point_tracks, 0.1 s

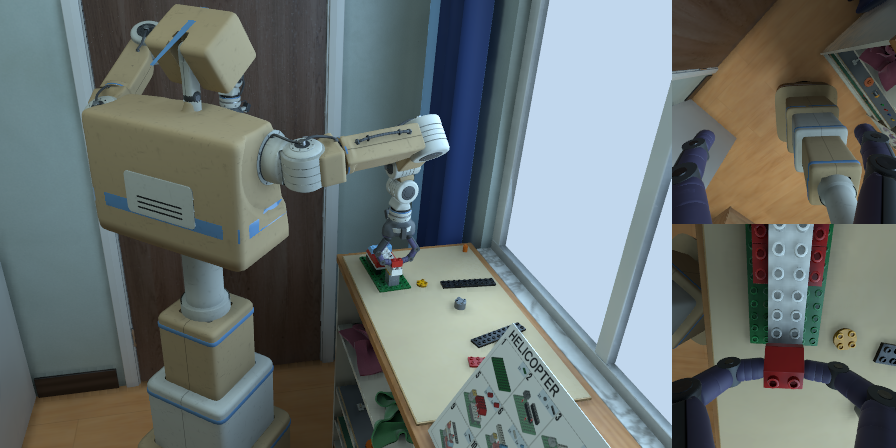R 168 114 1731, -3 89 46, 96 -10 25, 26, tips 0 -22 130, 0 21 130. L -308 -210 1835, -3 89 46, 89 24 -40, 126, tips 0 75 146, 0 -74 147. Base. Camera 1857, 3 -88 -46
0: (397.9, 225.7, 1.675)
1: (387.0, 264.4, 1.725)
2: (402.2, 262.5, 1.737)
3: (0.000, -0.022, 0.130)
4: (0.000, 0.021, 0.130)
10: (229.7, 113.6, 1.780)
11: (252.1, 157.4, 1.806)
12: (211.9, 148.0, 1.864)
13: (0.000, 0.075, 0.146)
14: (0.000, -0.074, 0.147)
base: (0.000, 0.000, 0.000)

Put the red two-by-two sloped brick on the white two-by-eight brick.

0: (397.9, 225.8, 1.676)
1: (389.6, 264.1, 1.727)
2: (399.8, 262.8, 1.735)
3: (0.000, -0.007, 0.122)
4: (0.000, -0.003, 0.117)
10: (229.7, 113.6, 1.779)
11: (252.1, 157.4, 1.806)
12: (211.9, 148.0, 1.864)
